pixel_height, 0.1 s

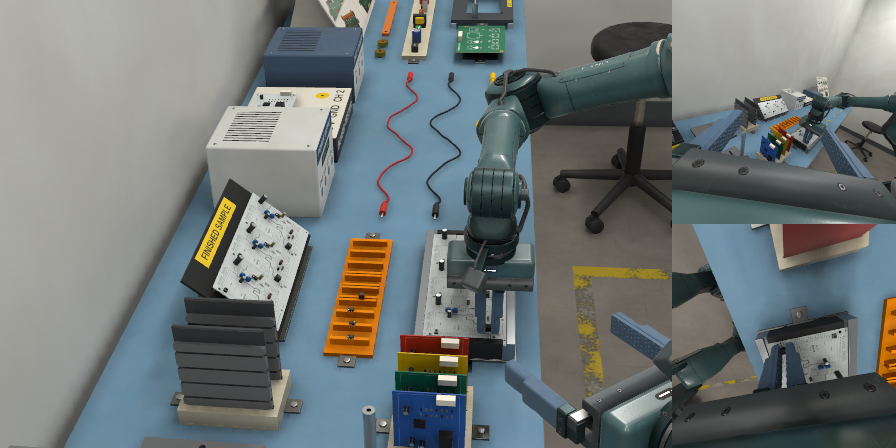R 162 829 1026, 1 100 2, -99 0 15, 7. L 178 560 649, -49 7 87, 87 0 49, 110. Base. Camera 881, -3 54 84, 100 5 0

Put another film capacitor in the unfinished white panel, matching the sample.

R486323050500500500493
